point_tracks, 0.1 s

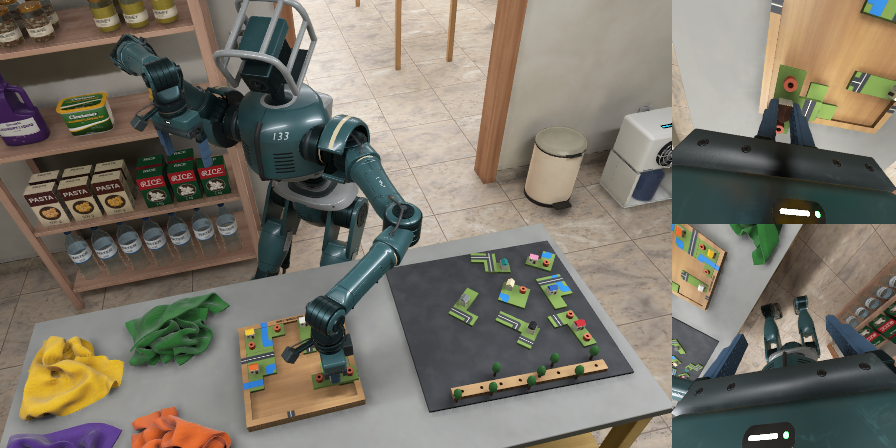R -353 -164 1207, 8 72 69, -87 -29 40, 110. L -4 325 1104, 8 72 69, -20 -67 72, 17. Base. Camera 1090, -8 -72 -69
0: (172.3, 110.5, 1.125)
1: (208.1, 161.1, 1.181)
2: (167.3, 148.2, 1.233)
10: (328.3, 340.8, 1.021)
11: (331.6, 364.3, 1.117)
12: (334.9, 379.2, 1.091)
base: (0.000, 0.000, 0.000)

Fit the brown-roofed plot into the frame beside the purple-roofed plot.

0: (172.4, 110.5, 1.125)
1: (208.2, 161.1, 1.181)
2: (167.3, 148.2, 1.233)
10: (325.3, 350.3, 1.028)
11: (329.5, 376.2, 1.118)
12: (331.3, 384.3, 1.103)
